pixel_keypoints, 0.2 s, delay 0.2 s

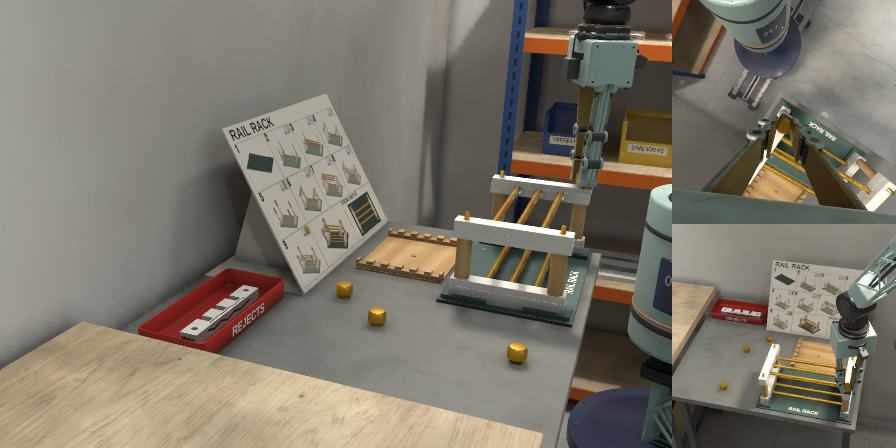R 461 -99 1396, -3 95 32, 4 32 -95, 26. Base. Camera 1316, 3 -95 -32

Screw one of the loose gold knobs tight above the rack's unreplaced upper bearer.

R755325500748418494742423506 B500500500
